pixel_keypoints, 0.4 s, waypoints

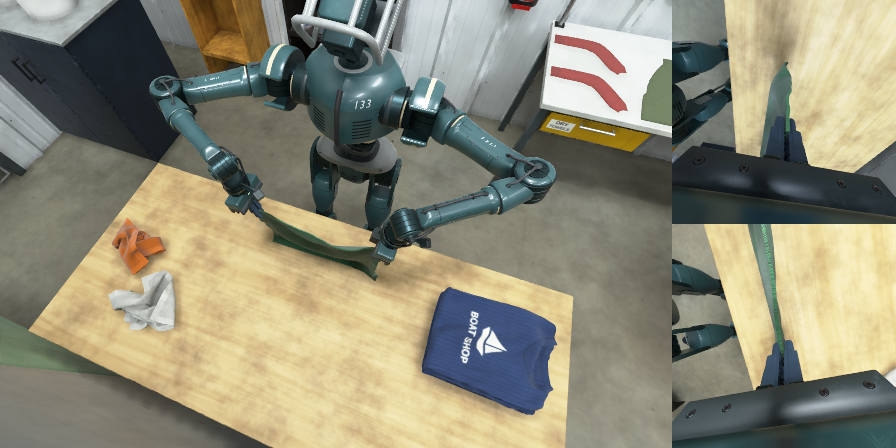R -234 -35 1010, 25 53 81, -36 83 -43, 3. L 115 79 935, -20 37 91, -36 83 -42, 3. Base. Camera 1936, -3 -47 -88

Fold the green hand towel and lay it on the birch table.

R400468507420500505418505508 L548544507534565508536559504
